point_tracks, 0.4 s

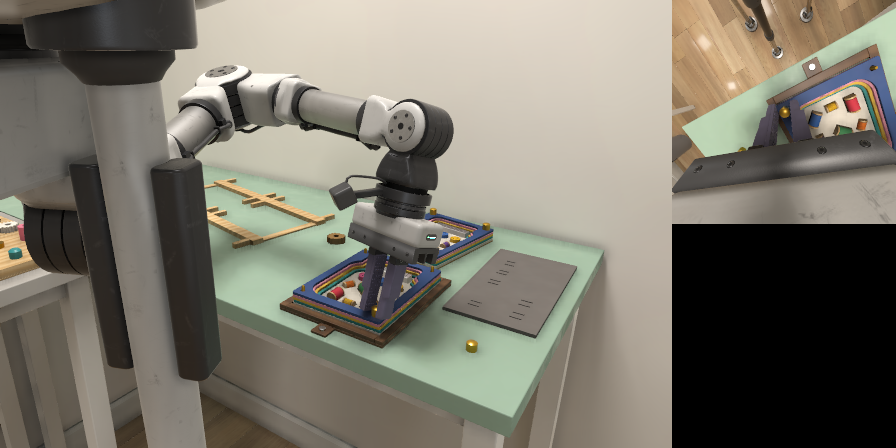R 52 103 663, -21 96 18, -65 -27 71, 18. Base. Camera 371, 1 -94 -35
0: (397.5, 212.8, 0.642)
1: (386.6, 309.8, 0.649)
2: (365.4, 298.3, 0.676)
base: (0.000, 0.000, 0.000)

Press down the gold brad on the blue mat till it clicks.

0: (397.7, 209.2, 0.640)
1: (389.5, 308.0, 0.644)
2: (362.9, 293.7, 0.678)
